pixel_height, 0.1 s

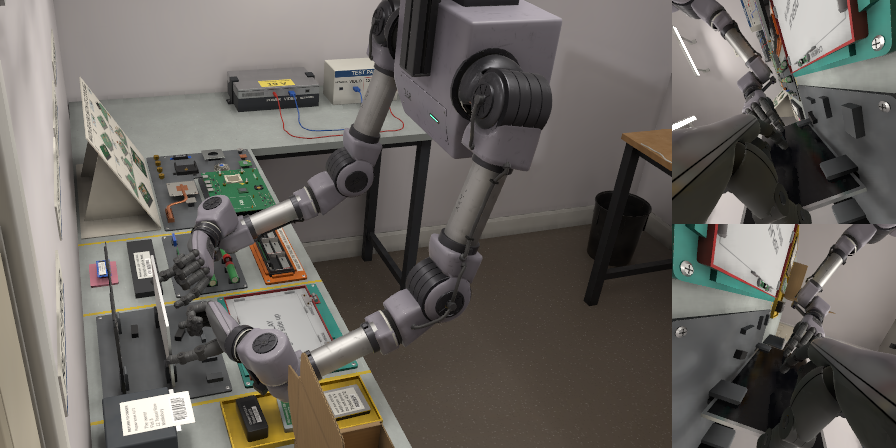R -292 889 1226, -73 32 -60, 60 -11 -79, 56, tips 15 -3 124, 25 92 126, 5 44 74, -11 40 66, -27 37 59. L -244 890 1077, -95 32 4, -1 12 -99, 55, tips 16 3 124, 25 -92 125, 5 -43 74, -11 -41 66, -27 -38 59. Base. Camera 978, 3 51 86, 100 -5 0

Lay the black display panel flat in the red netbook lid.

R166279113500500500485t500507501i501500500m500500500r500500499l500500500 L177327112500500500485t500492501i500500500m500500500r500500500l500499499 B500500500
